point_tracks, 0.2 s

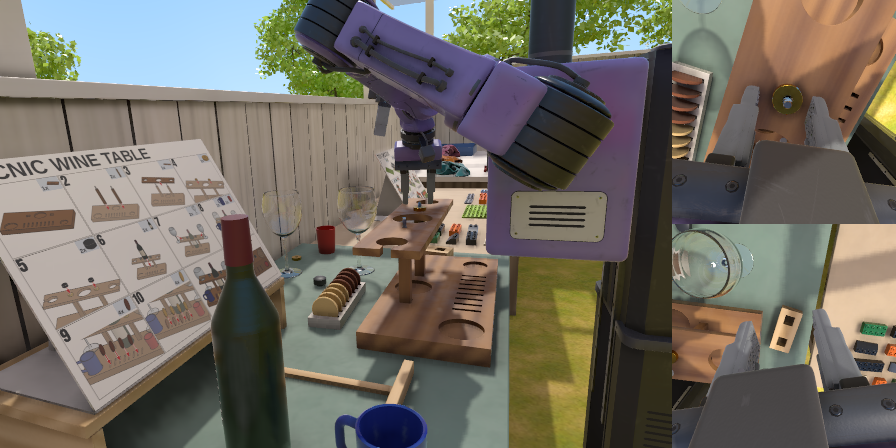R 117 -248 1177, -15 96 24, 6 -23 97, 48. L 179 -60 968, 9 87 49, 99 -1 -17, 42. Base. Camera 1153, -5 -97 -24
0: (386.9, 83.4, 1.148)
1: (379.4, 130.4, 1.144)
2: (378.4, 129.7, 1.210)
10: (416.8, 143.5, 0.910)
11: (431.4, 195.6, 0.963)
12: (402.6, 196.1, 0.973)
base: (0.000, 0.000, 0.000)

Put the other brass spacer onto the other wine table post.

0: (368.8, 102.7, 1.164)
1: (363.0, 149.2, 1.159)
2: (361.3, 147.5, 1.225)
10: (406.6, 128.1, 0.866)
11: (421.6, 183.8, 0.919)
12: (391.5, 184.6, 0.927)
